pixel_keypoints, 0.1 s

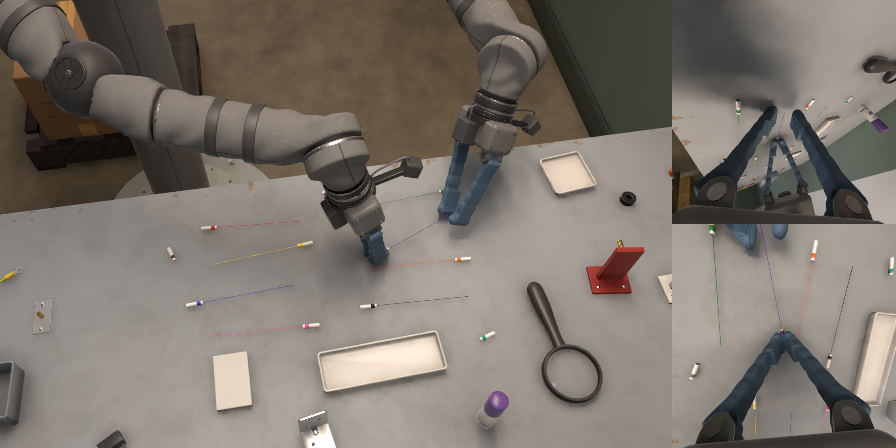R 62 43 1040, 27 57 78, 42 66 -62, 0. L 190 -20 1060, -27 88 39, 33 47 -82, 22. Camera 926, 0 -52 -85

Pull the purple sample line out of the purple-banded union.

R520473501535534501540547501 L643377501
